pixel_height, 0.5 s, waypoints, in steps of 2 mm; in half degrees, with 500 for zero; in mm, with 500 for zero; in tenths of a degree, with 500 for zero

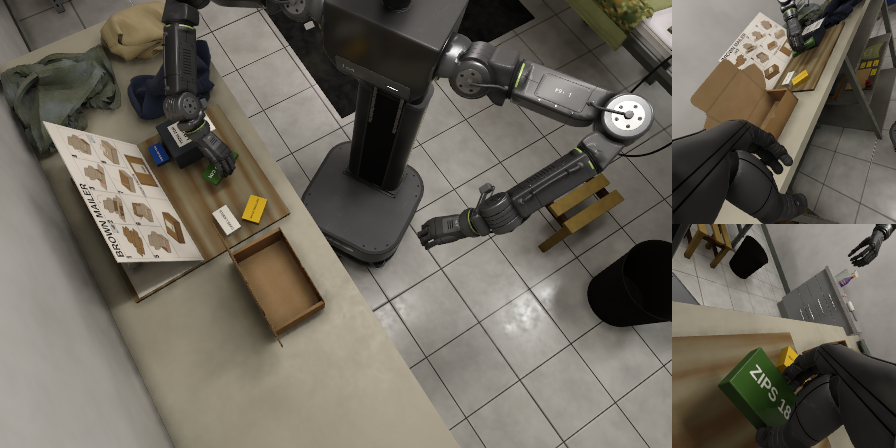R -278 1283 651, -12 97 -22, 89 0 -46, 45, tips 13 9 105, 17 67 105, 4 67 105, -11 66 102, -23 64 92. L 279 1153 407, 0 100 0, 100 0 0, 30, tips 13 -18 104, 18 -61 106, 3 -61 105, -10 -61 102, -23 -63 92. Base. Camera 2189, 3 94 35, 100 -3 0

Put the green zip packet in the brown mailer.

R229181475500513500485t500512499i500492499m500497500r501498500l500501500 L435234518500500500499t500500500i500501500m500500500r500500500l500500500 B500500500
